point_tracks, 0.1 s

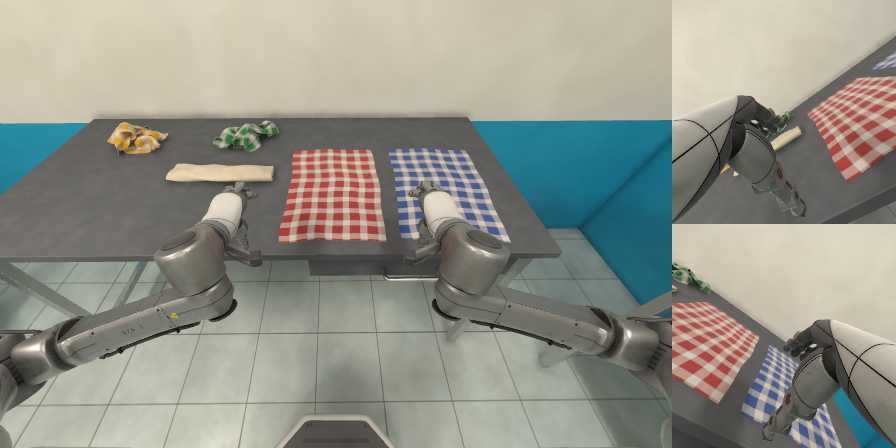R 190 -13 627, -1 20 98, 0 -98 20, 104, tips 9 -9 133, 24 112 135, 7 112 135, -11 112 132. L -202 -10 626, 0 21 98, 1 98 -21, 104, tips 9 10 133, 25 -112 135, 6 -112 135, -11 -113 131. Base. Head 0 48. Camera 1387, 0 -67 -74
0: (435.4, 203.7, 0.510)
1: (418.0, 243.8, 0.615)
2: (414.5, 192.1, 0.639)
3: (0.009, -0.009, 0.133)
4: (0.024, 0.112, 0.135)
5: (0.007, 0.112, 0.135)
6: (-0.011, 0.112, 0.132)
10: (228.1, 204.9, 0.508)
11: (246.6, 245.3, 0.613)
12: (249.8, 193.5, 0.639)
13: (0.009, 0.010, 0.133)
14: (0.025, -0.112, 0.135)
15: (0.006, -0.112, 0.135)
16: (-0.011, -0.113, 0.131)
base: (0.000, 0.000, 0.000)
head: (0.001, 0.838)

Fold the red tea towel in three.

0: (422.0, 213.0, 0.530)
1: (407.0, 248.2, 0.637)
2: (404.5, 199.4, 0.658)
3: (0.009, -0.005, 0.134)
4: (0.024, 0.108, 0.136)
5: (0.007, 0.111, 0.135)
6: (-0.011, 0.109, 0.132)
10: (241.3, 214.2, 0.529)
11: (257.3, 250.0, 0.636)
12: (259.6, 200.4, 0.658)
13: (0.009, 0.007, 0.134)
14: (0.025, -0.110, 0.136)
15: (0.006, -0.112, 0.136)
16: (-0.011, -0.109, 0.131)
head: (-0.001, 0.837)
